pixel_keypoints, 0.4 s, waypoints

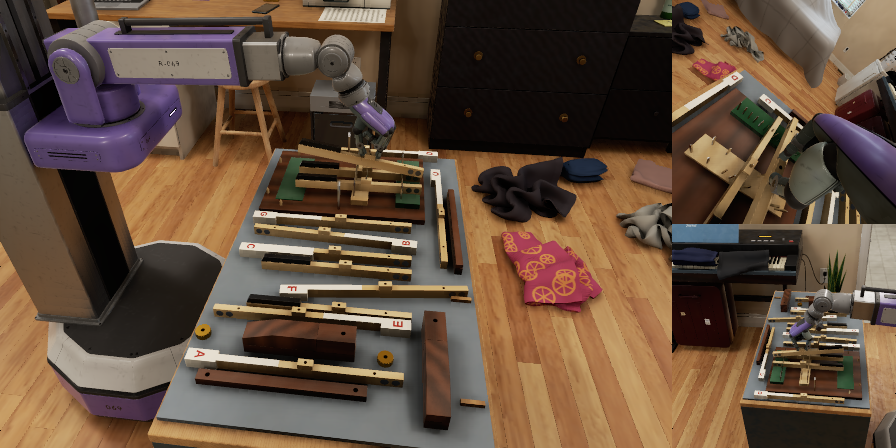R 78 -161 1099, -16 77 62, 98 20 0, 2, tips 15 32 121, 15 65 123, 7 32 70, -8 28 65, -17 31 57. Base. Camera 663, 0 -79 -61

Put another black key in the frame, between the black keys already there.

R544325506529396506536399506t502519492i503479494m500500500r500500499l501499501 B501499499
